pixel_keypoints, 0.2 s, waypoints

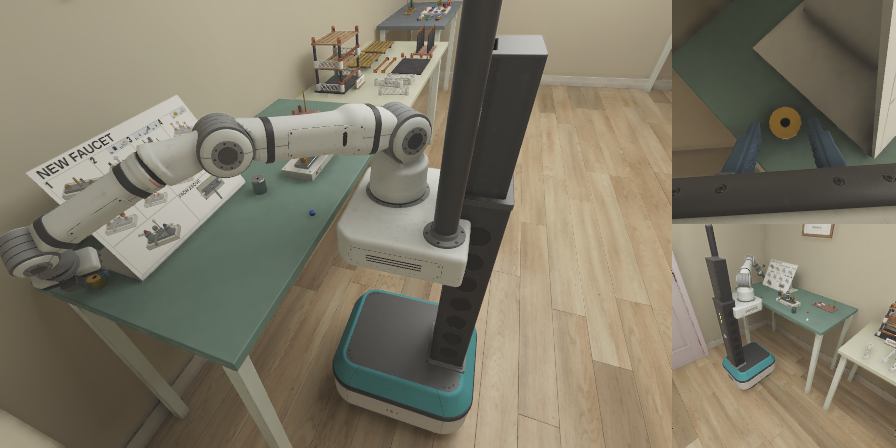R -566 124 791, -19 34 92, 89 -34 31, 47. Base. Camera 1457, -8 -76 -64

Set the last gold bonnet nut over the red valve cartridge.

R233566519243591516275574516
